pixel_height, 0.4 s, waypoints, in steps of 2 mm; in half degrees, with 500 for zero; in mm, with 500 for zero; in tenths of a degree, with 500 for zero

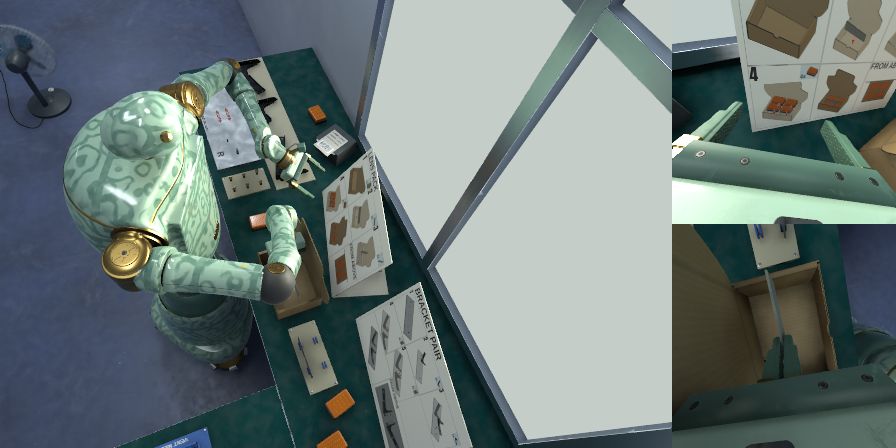R -32 1262 546, 13 94 -31, -93 0 -37, 2. L 42 1251 869, 78 57 -24, -30 0 -95, 110. Base. Camera 2177, 8 87 49, 100 -9 0

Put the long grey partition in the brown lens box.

R289271446500500500498 L315182463 B500500500
